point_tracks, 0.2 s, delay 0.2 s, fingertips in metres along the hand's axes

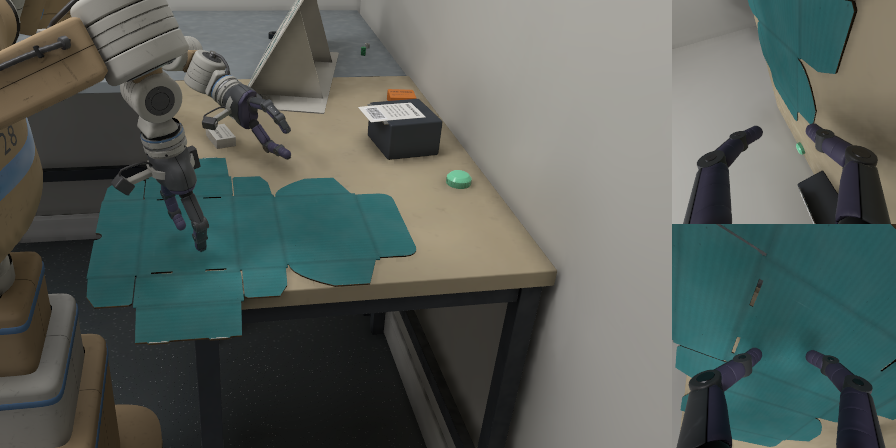R -222 12 1119, 10 79 60, -58 -44 68, 51, tips 0 -34 146, 0 33 146. L -95 -153 1339, 68 61 -41, -3 59 81, 50, tips 0 34 146, 0 -33 147. Base. Camera 636, 5 -85 -52
0: (170.3, 164.3, 1.047)
1: (199.3, 241.5, 1.095)
2: (178.6, 220.5, 1.143)
3 thumb: (0.000, -0.034, 0.146)
4 index: (0.000, 0.033, 0.146)
10: (241.4, 103.2, 1.388)
11: (283.4, 151.7, 1.367)
12: (282.4, 125.5, 1.310)
13 thumb: (0.000, 0.034, 0.146)
14 index: (0.000, -0.033, 0.147)
base: (0.000, 0.000, 0.000)

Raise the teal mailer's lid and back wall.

0: (170.3, 164.2, 1.047)
1: (199.4, 241.4, 1.095)
2: (178.6, 220.4, 1.143)
3 thumb: (0.000, -0.034, 0.145)
4 index: (0.000, 0.034, 0.146)
10: (241.4, 104.8, 1.388)
11: (283.9, 152.4, 1.365)
12: (285.6, 124.0, 1.313)
